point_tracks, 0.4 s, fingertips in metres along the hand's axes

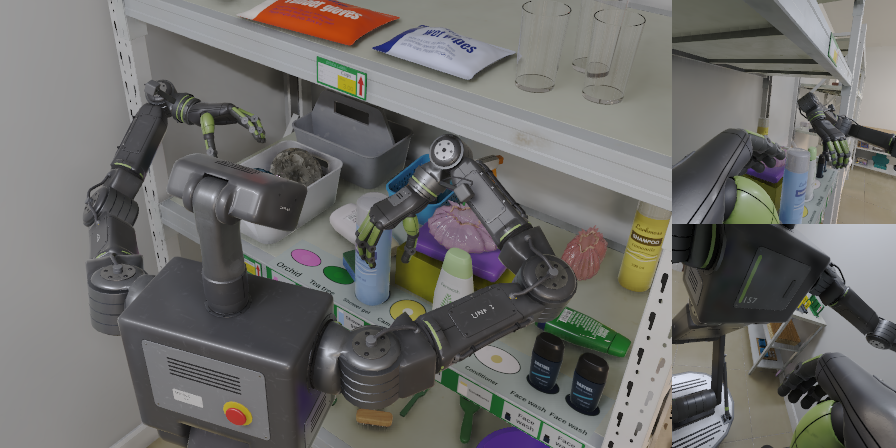R 98 64 1376, -8 89 46, -95 7 -31, 53, tips 15 13 124, 21 80 126, 4 81 125, -13 81 121, -28 83 110. L -208 -159 1530, 42 86 -29, -87 48 15, 89, tips 15 5 125, 21 -99 126, 3 -98 126, -13 -99 122, -28 -99 105. Base. Camera 1065, -1 -81 -58
0: (394.9, 199.2, 1.322)
1: (405.5, 255.6, 1.387)
2: (369.3, 259.1, 1.365)
3 thumb: (0.015, 0.013, 0.124)
4 index: (0.021, 0.080, 0.126)
5 middle: (0.004, 0.081, 0.125)
6 ring: (-0.013, 0.081, 0.121)
7 little: (-0.028, 0.083, 0.110)
10: (212.8, 99.3, 1.565)
11: (212.4, 159.1, 1.539)
12: (256.9, 133.3, 1.522)
13 thumb: (0.015, 0.005, 0.125)
14 index: (0.021, -0.099, 0.126)
15 middle: (0.003, -0.098, 0.126)
16 ring: (-0.013, -0.099, 0.122)
17 little: (-0.028, -0.099, 0.105)
base: (0.000, 0.000, 0.000)

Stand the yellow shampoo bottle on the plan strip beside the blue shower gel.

0: (395.6, 199.5, 1.321)
1: (406.1, 255.9, 1.387)
2: (369.9, 259.3, 1.365)
4 index: (0.021, 0.081, 0.126)
5 middle: (0.004, 0.080, 0.125)
7 little: (-0.028, 0.082, 0.109)
10: (213.3, 99.2, 1.564)
11: (212.9, 159.1, 1.538)
12: (257.4, 133.4, 1.522)
14 index: (0.021, -0.098, 0.126)
15 middle: (0.004, -0.098, 0.126)
16 ring: (-0.013, -0.098, 0.122)
base: (0.011, 0.028, -0.073)
